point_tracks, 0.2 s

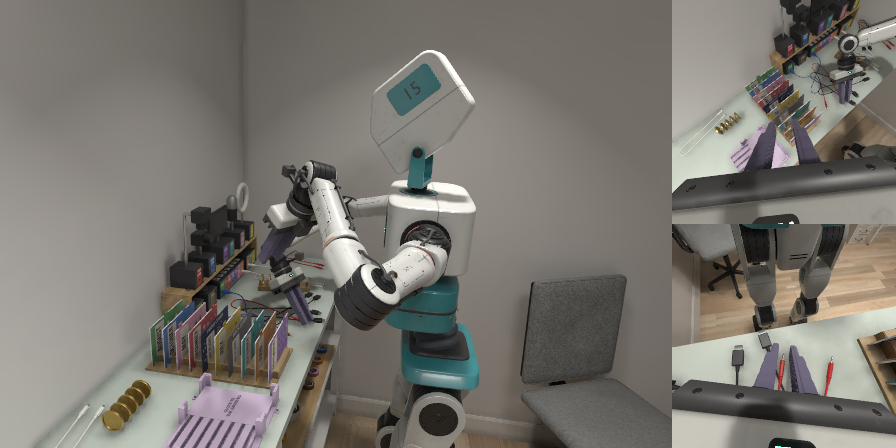R -97 313 1536, 45 89 -4, -50 22 -84, 20. L -155 74 1103, -46 65 60, 68 -18 71, 30. Base. Camera 767, 5 -96 -29
0: (289.2, 285.4, 1.541)
1: (308.8, 315.9, 1.553)
2: (302.1, 320.6, 1.520)
10: (289.8, 221.2, 1.031)
11: (277.4, 252.0, 1.121)
12: (260.8, 256.7, 1.086)
base: (0.000, 0.000, 0.000)

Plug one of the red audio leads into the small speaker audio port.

0: (289.2, 286.2, 1.542)
1: (308.8, 316.7, 1.554)
2: (302.1, 321.4, 1.520)
